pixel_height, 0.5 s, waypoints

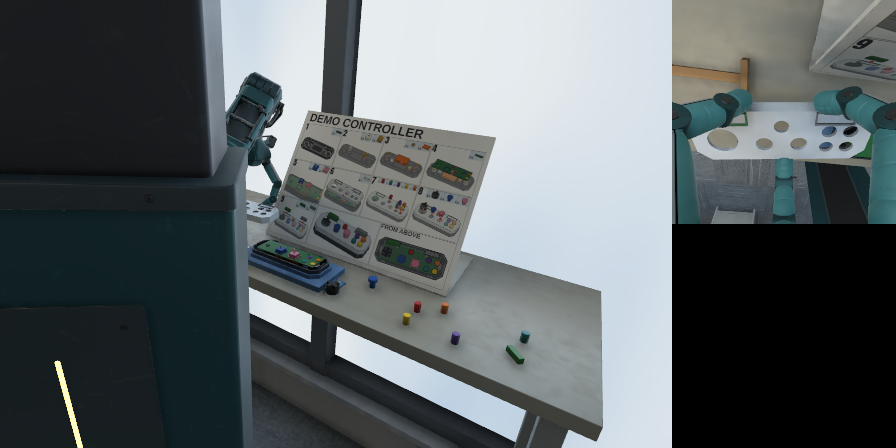R -173 298 804, 0 100 1, 58 0 -81, 67, tips 0 -38 151, 32 18 149, -44 25 152. Base. Camera 376, 2 38 92, 100 -6 0

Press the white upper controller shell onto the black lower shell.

R281219077499510500485t500506499i488493496m519489497 B500500500
